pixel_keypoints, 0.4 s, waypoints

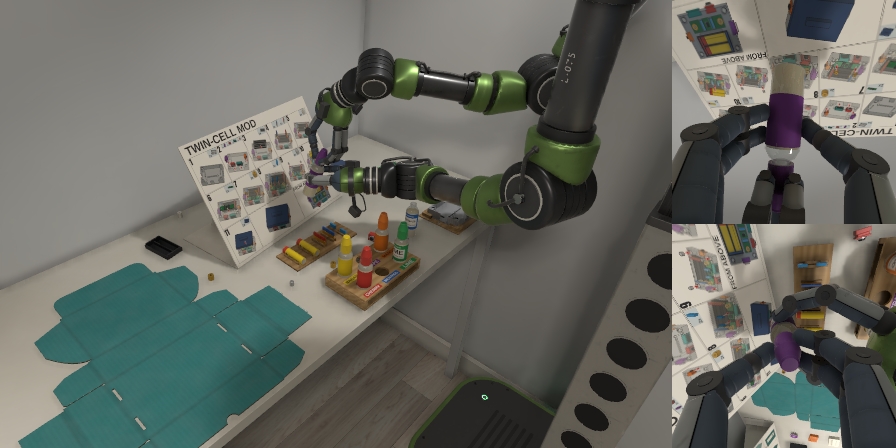R -35 -156 1099, -27 80 54, 73 54 -43, 13, tips 0 -15 144, 12 16 146, -12 14 146. L -44 -114 1125, -69 -15 71, -72 21 -66, 24, tips 0 21 145, 12 -20 147, -12 -20 146. Base. Camera 1545, 3 -82 -57

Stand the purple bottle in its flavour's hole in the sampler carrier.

R499325500485394502483399500t500518492i500484493m500487495 L520431508476428504484424497t500480492i500519493m500515495 B500500500
